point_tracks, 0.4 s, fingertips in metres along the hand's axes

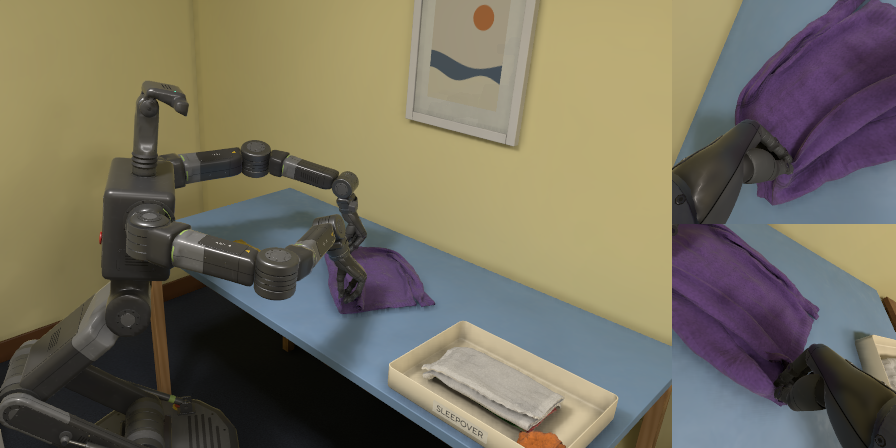R 23 201 1799, -28 90 33, 94 18 28, 0, tips 14 41 125, 22 51 126, 4 51 126, -12 47 122, -28 49 109. L 26 87 2058, -49 83 26, -85 -39 -35, 0, tips 14 -42 126, 18 -56 127, 3 -50 127, -12 -47 122, -27 -49 109. Base. Camera 1721, 3 -92 -40
0: (355.4, 256.7, 1.760)
1: (339.8, 293.8, 1.797)
2: (346.5, 294.9, 1.802)
3 thumb: (0.014, 0.041, 0.125)
4 index: (0.022, 0.051, 0.126)
5 middle: (0.004, 0.051, 0.126)
6 ring: (-0.012, 0.047, 0.122)
7 little: (-0.028, 0.049, 0.109)
10: (361.6, 219.0, 2.026)
11: (340.4, 248.9, 2.054)
12: (345.6, 251.2, 2.061)
13 thumb: (0.014, -0.042, 0.126)
14 index: (0.018, -0.056, 0.127)
15 middle: (0.003, -0.050, 0.127)
16 ring: (-0.012, -0.047, 0.122)
17 little: (-0.027, -0.049, 0.109)
base: (0.000, 0.000, 0.000)

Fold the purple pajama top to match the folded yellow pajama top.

0: (372.5, 259.9, 1.774)
1: (348.6, 293.6, 1.802)
2: (354.6, 296.0, 1.809)
3 thumb: (0.019, 0.075, 0.108)
4 index: (0.019, 0.031, 0.117)
5 middle: (0.005, 0.042, 0.121)
7 little: (-0.027, 0.048, 0.109)
10: (361.6, 219.0, 2.027)
11: (340.4, 248.9, 2.054)
12: (345.6, 251.2, 2.061)
13 thumb: (0.019, -0.079, 0.108)
14 index: (0.020, -0.034, 0.117)
15 middle: (0.005, -0.039, 0.120)
